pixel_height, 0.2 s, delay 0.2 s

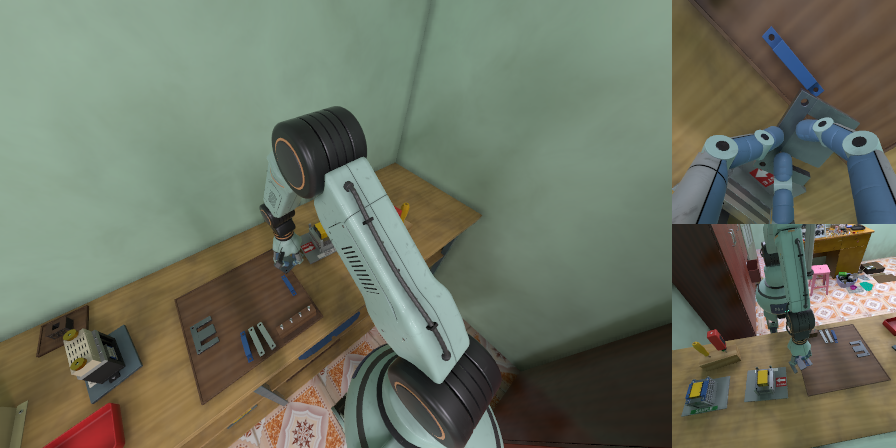R -157 683 452, 2 100 1, -81 1 59, 19, tips 0 -9 146, 18 11 147, -20 11 147. Base. Camera 768, 0 73 68, 100 0 0

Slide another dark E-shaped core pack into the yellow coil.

R294250090503594501485t500518489i476486485m525487485
